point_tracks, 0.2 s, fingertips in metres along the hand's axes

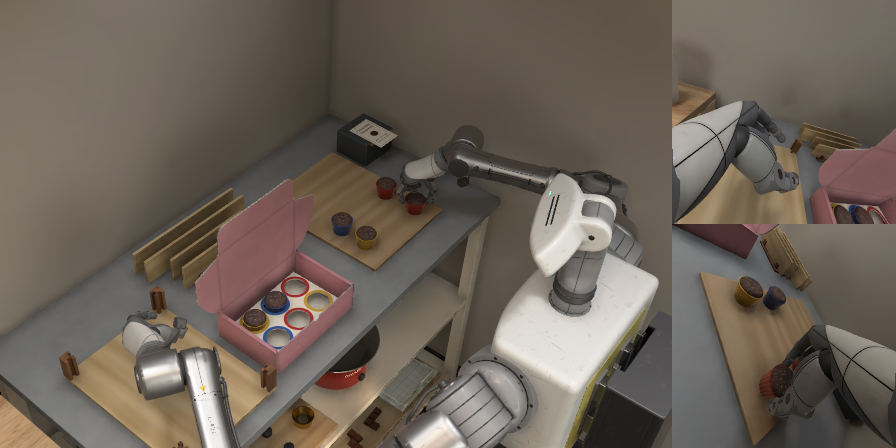R 205 -63 2242, -2 62 79, -100 -6 2, 33, tips 13 14 134, 17 80 136, 7 47 79, -11 44 70. L -335 194 1693, 31 -8 95, 91 30 -28, 34, tips 13 -16 134, 16 -85 136, 6 -47 80, -11 -44 72. Base. Camera 1501, 4 -74 -67
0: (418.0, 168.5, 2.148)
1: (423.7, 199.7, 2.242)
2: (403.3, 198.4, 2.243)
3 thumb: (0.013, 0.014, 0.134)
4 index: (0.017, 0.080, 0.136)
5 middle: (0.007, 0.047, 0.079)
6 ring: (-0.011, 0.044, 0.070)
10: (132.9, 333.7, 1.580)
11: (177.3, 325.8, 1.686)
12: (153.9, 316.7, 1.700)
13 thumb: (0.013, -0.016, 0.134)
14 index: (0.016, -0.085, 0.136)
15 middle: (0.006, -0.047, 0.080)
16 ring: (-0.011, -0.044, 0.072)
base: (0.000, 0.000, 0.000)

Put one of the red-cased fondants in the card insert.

0: (418.7, 163.2, 2.136)
1: (421.4, 194.6, 2.230)
2: (406.9, 193.7, 2.231)
3 thumb: (0.013, 0.021, 0.133)
4 index: (0.016, 0.075, 0.135)
5 middle: (0.007, 0.047, 0.075)
6 ring: (-0.011, 0.044, 0.067)
10: (133.0, 333.8, 1.579)
11: (177.5, 325.8, 1.685)
12: (153.9, 316.7, 1.700)
14 index: (0.016, -0.086, 0.136)
16 ring: (-0.011, -0.043, 0.071)
